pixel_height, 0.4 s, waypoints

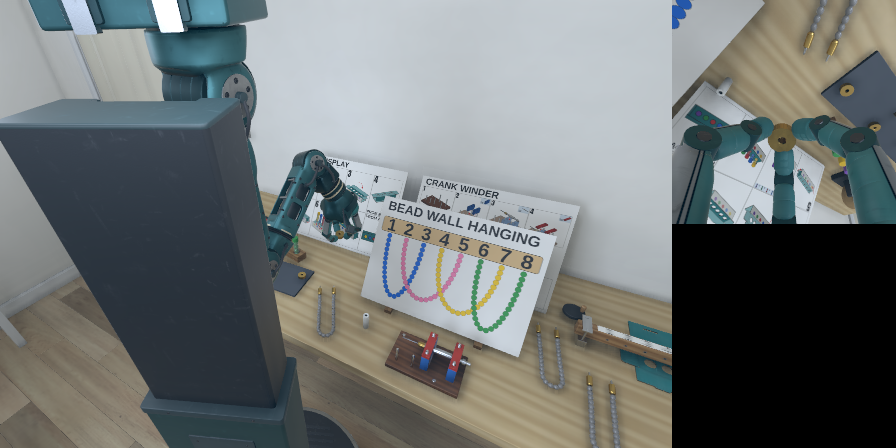R -7 550 773, -2 97 26, -97 -8 23, 20, tips 0 -20 152, 15 8 151, -16 9 152. Base. Camera 738, -2 56 83, 100 3 0

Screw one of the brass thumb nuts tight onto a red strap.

R375237207498511493486t500506498i494496497m507494496 B500500500
